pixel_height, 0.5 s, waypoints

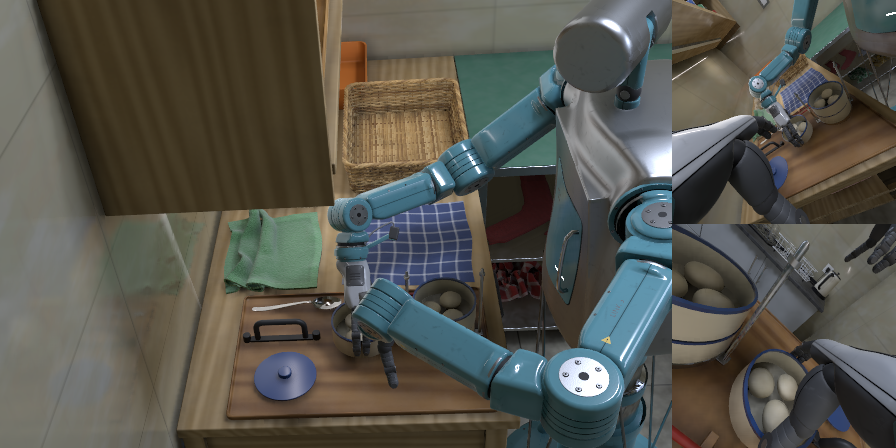R -35 1180 1138, 0 100 0, -2 0 -100, 96, tips 15 -29 113, 21 121 114, 4 122 116. L 0 997 906, 0 100 0, 19 1 -98, 96, tips 15 31 112, 21 -124 112, 4 -124 113. Base. Camera 1221, -5 63 78, 100 7 0

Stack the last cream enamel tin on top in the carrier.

R362324041t500511505i500486507m500490506 Lt500500500i500499499m500500501 B500500500
